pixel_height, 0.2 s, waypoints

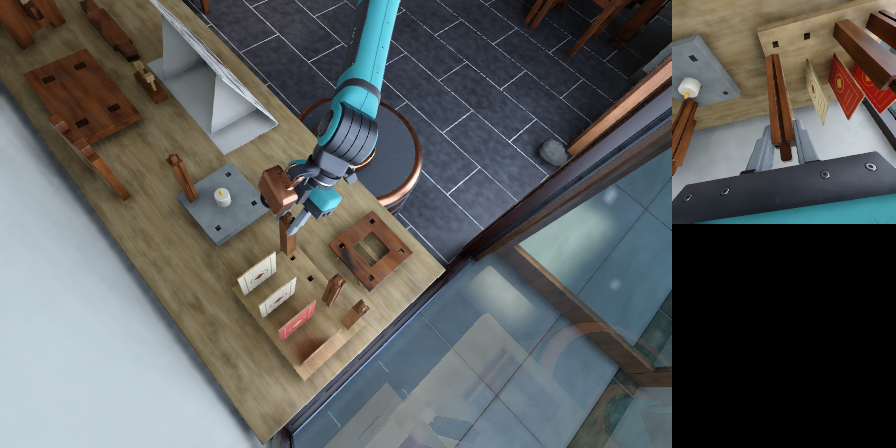R -15 686 309, -43 81 -40, 67 0 -74, 26. Camera 919, 11 90 41, 99 -12 0

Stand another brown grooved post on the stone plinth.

R255202237500500500475
